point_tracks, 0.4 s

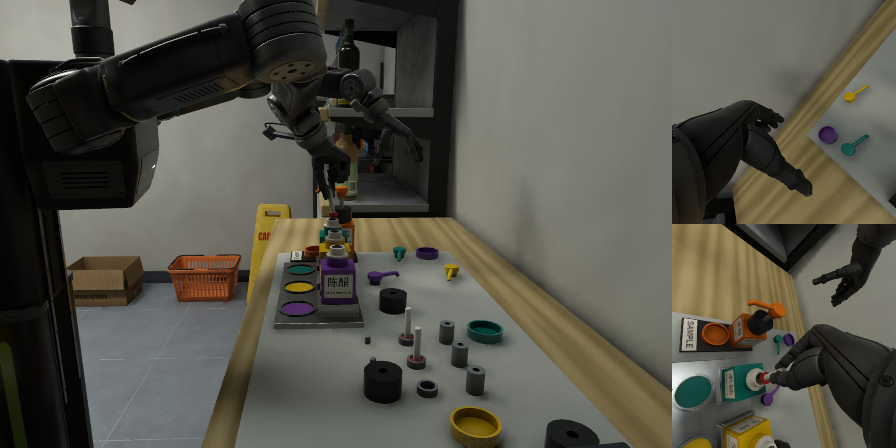R -11 -64 975, 9 99 12, 66 -15 74, 0, tips 13 28 106, 14 45 106, 6 37 56, -8 34 50, -18 34 46. L 145 -147 1129, 0 97 24, -98 -4 18, 81, tips 13 10 103, 18 -89 104, 3 -90 105, -11 -90 102, -24 -88 86. Base. Camera 1217, 0 -97 -24
0: (324.0, 132.7, 0.961)
1: (326.2, 192.4, 0.968)
2: (332.8, 191.4, 0.983)
3: (0.013, 0.028, 0.106)
4: (0.014, 0.045, 0.106)
5: (0.006, 0.037, 0.056)
6: (-0.008, 0.034, 0.050)
7: (-0.018, 0.034, 0.046)
10: (397.5, 109.0, 1.100)
11: (374.8, 160.6, 1.138)
12: (417.4, 161.5, 1.119)
13: (0.013, 0.010, 0.103)
14: (0.018, -0.089, 0.104)
15: (0.003, -0.090, 0.105)
16: (-0.011, -0.090, 0.102)
17: (-0.024, -0.088, 0.086)
base: (0.000, 0.000, 0.000)

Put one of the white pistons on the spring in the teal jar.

0: (324.1, 135.7, 0.962)
1: (325.7, 195.3, 0.970)
2: (332.2, 194.3, 0.985)
3: (0.015, 0.038, 0.103)
4: (0.015, 0.039, 0.104)
5: (0.006, 0.036, 0.057)
7: (-0.018, 0.034, 0.045)
10: (397.4, 108.9, 1.100)
11: (374.7, 160.5, 1.138)
12: (417.3, 161.4, 1.120)
